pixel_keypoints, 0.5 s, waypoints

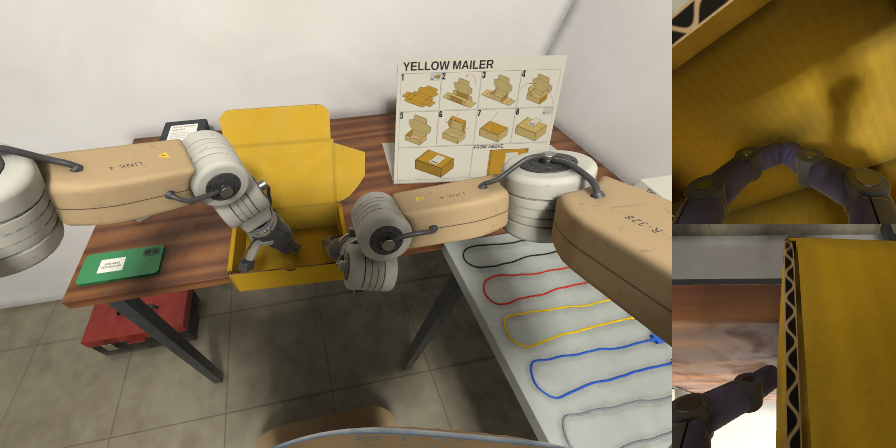R 15 32 657, -14 -13 98, -99 9 -13, 2, tips 0 -10 143, 0 9 144. L -112 55 648, 12 39 91, -93 -27 24, 0, tips 0 4 144, 0 -5 145. Base. Camera 1407, 0 -65 -76

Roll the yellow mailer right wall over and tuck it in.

R510543516509521512502522516t500525485i500463474 L430512512444541509452545509t500471480i500542466 B500500500
